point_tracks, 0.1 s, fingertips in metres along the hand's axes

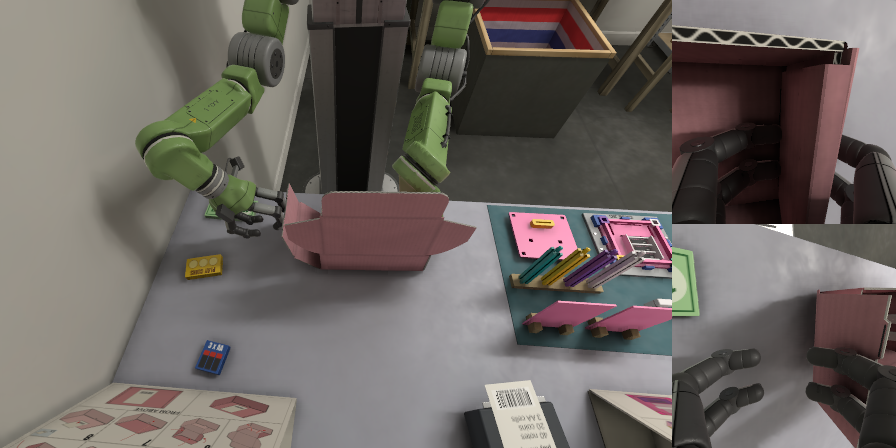R -141 2 707, 52 48 71, 86 -27 -44, 39, tips 18 -27 130, 18 28 131, -18 28 131, -18 -27 130. L 190 45 756, 19 55 82, 98 -9 -17, 5, tips 17 12 130, 18 -9 128, -18 -9 128, -18 11 130. Base. Camera 661, -1 -55 -84
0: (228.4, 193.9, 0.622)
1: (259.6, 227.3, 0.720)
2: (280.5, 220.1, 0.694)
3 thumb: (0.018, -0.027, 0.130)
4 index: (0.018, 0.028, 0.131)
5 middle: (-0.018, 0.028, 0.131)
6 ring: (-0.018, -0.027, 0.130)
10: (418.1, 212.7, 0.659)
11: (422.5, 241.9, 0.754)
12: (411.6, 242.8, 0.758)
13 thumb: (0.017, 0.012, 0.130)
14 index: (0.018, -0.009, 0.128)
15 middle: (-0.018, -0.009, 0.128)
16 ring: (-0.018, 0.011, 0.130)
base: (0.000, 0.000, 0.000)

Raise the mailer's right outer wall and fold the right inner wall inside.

0: (256.9, 194.8, 0.622)
1: (283.9, 228.3, 0.720)
2: (305.9, 221.2, 0.694)
5 middle: (-0.018, 0.027, 0.130)
10: (416.2, 215.3, 0.668)
11: (421.5, 243.3, 0.763)
12: (412.8, 244.1, 0.767)
13 thumb: (0.018, -0.005, 0.119)
14 index: (0.018, 0.015, 0.112)
15 middle: (-0.018, 0.015, 0.111)
16 ring: (-0.018, -0.015, 0.111)
